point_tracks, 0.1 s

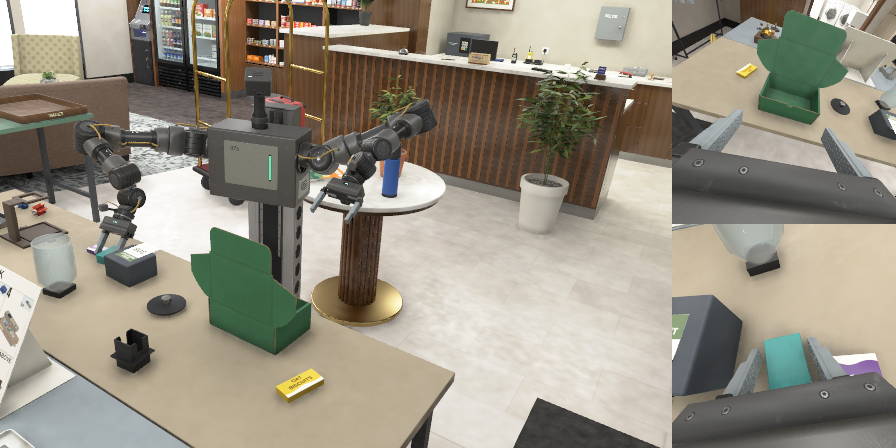R -769 99 1851, -30 92 -27, -92 -20 33, 64. L -16 -32 1666, -48 73 -49, -86 -28 42, 110. Base. Camera 904, 5 -91 -40
0: (120.4, 219.8, 1.883)
1: (116.0, 255.2, 1.837)
2: (96.3, 249.8, 1.865)
10: (348.0, 184.8, 1.724)
11: (311.4, 206.7, 1.693)
12: (348.3, 218.4, 1.638)
base: (0.000, 0.000, 0.000)

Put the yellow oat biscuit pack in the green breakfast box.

0: (120.1, 221.2, 1.884)
1: (115.7, 256.6, 1.837)
2: (96.0, 251.2, 1.865)
10: (348.0, 184.8, 1.724)
11: (311.4, 206.7, 1.693)
12: (348.3, 218.5, 1.638)
